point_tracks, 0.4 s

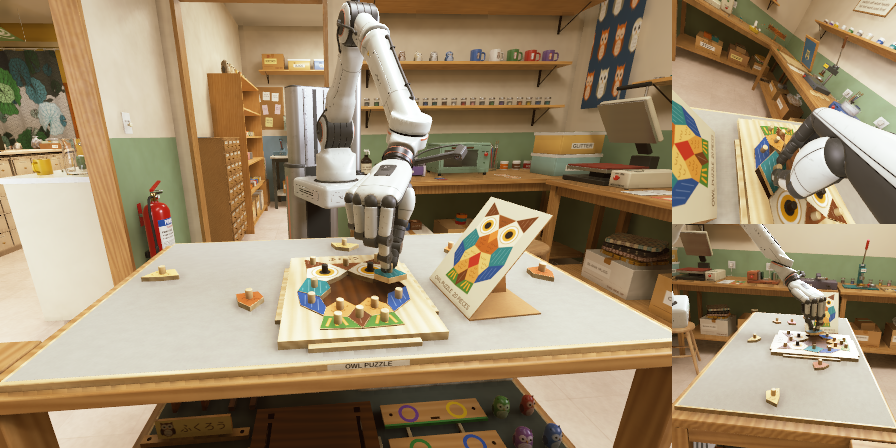R 96 67 577, -2 99 12, -55 9 -83, 1, tips 21 48 177, 23 78 178, 9 63 92, -14 60 82, -31 58 74. Base. Camera 1119, -1 -96 -27
0: (389.4, 194.2, 0.562)
1: (389.1, 258.1, 0.586)
2: (384.5, 260.3, 0.568)
3: (0.021, 0.048, 0.177)
4: (0.023, 0.078, 0.178)
5: (0.009, 0.063, 0.092)
6: (-0.014, 0.060, 0.082)
7: (-0.031, 0.058, 0.074)
base: (0.000, 0.000, 0.000)

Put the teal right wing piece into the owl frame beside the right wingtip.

0: (388.3, 198.0, 0.566)
1: (388.2, 261.6, 0.588)
2: (383.6, 263.7, 0.572)
3: (0.022, 0.055, 0.174)
4: (0.024, 0.072, 0.176)
5: (0.009, 0.062, 0.093)
6: (-0.015, 0.060, 0.082)
7: (-0.030, 0.058, 0.075)
